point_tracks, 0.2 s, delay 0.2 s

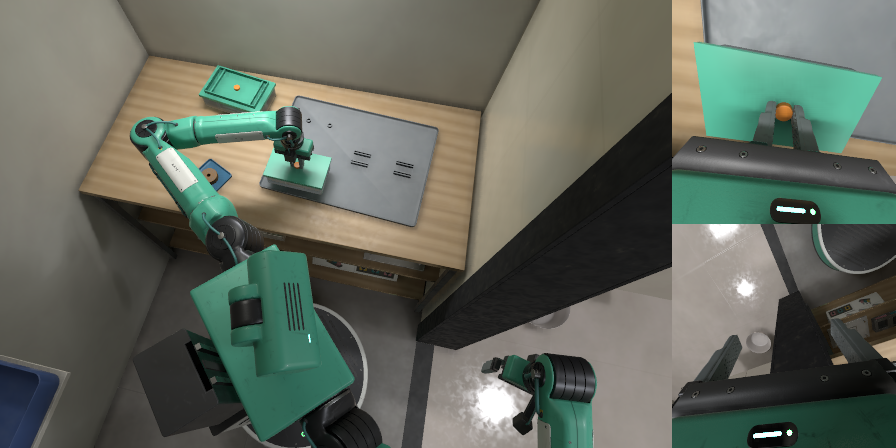R 375 333 855, 1 39 92, -90 -40 18, 110. L -125 -194 1299, 2 39 92, 96 24 -12, 20. Base. Camera 2014, -1 -39 -92
0: (538.5, 378.6, 0.744)
1: (543.2, 395.5, 0.843)
2: (483.1, 366.2, 0.866)
10: (291.9, 141.0, 1.189)
11: (302.1, 163.8, 1.297)
12: (290.3, 161.1, 1.302)
base: (0.000, 0.000, 0.000)

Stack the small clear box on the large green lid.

0: (538.5, 378.7, 0.744)
1: (543.2, 395.6, 0.843)
2: (483.1, 366.3, 0.867)
10: (291.7, 139.3, 1.180)
11: (299.0, 161.7, 1.290)
12: (293.0, 160.3, 1.292)
